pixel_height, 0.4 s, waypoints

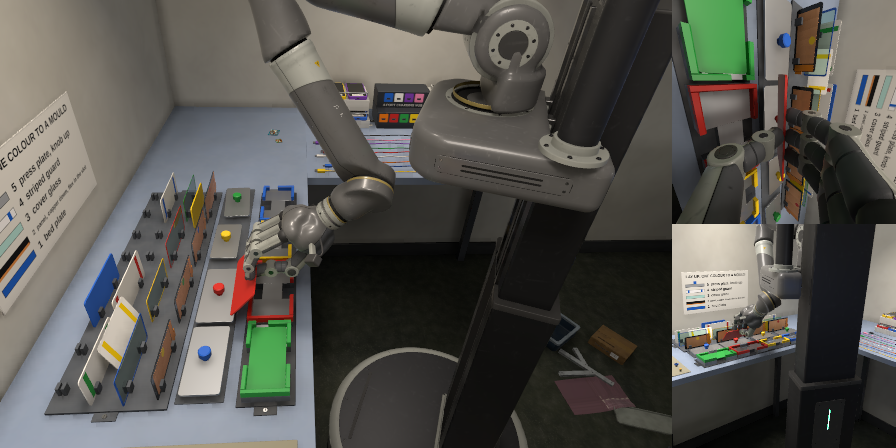R -131 597 664, -75 66 -6, -65 -75 -4, 0, tips 0 -12 176, 30 9 178, 0 10 178, -30 10 178. Base. Camera 712, 2 59 80, 100 -4 0

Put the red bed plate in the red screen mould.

R280262097501500506500t500511495i500494497m500494498r500495498 B500500500
